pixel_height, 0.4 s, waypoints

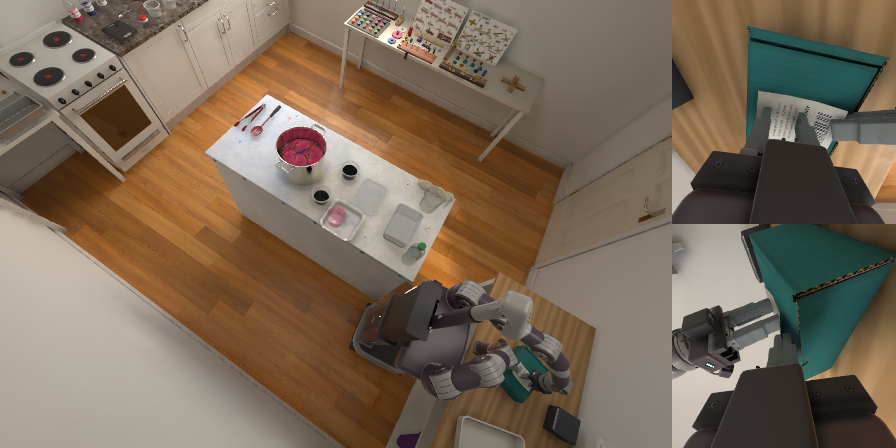R 1039 1546 -101, 88 26 -41, -18 96 21, 0. L 1093 1545 -155, 2 100 -3, -62 3 78, 36. Base. Camera 1635, 7 91 40, 100 -8 0

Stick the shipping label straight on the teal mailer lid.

R515368096500500499513 L526379083500500500499 B500500500
